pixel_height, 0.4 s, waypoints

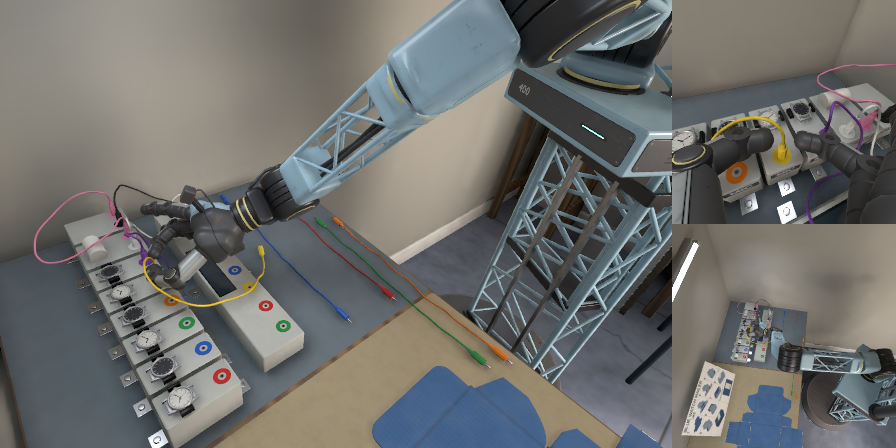R -280 508 503, -85 46 -25, -30 -2 95, 22, tips 0 -24 158, 30 121 160, 0 21 160, -30 120 161. Base. Camera 612, 6 61 79, 100 -9 0

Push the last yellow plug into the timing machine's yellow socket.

R181193238527543485503t500498499i500504497m500502500r500505495 B500500500
